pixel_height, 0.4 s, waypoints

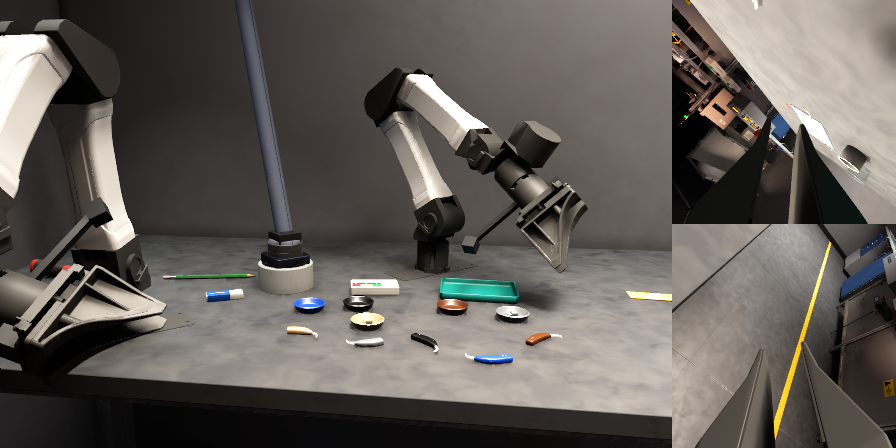R -188 207 565, 94 32 -12, 21 -81 -55, 24. L 339 238 863, 36 51 -78, 61 51 61, 19. Camera 321, 0 20 98, 100 0 0

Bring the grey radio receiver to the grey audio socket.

R200311112464466492500 L546265079514486498500
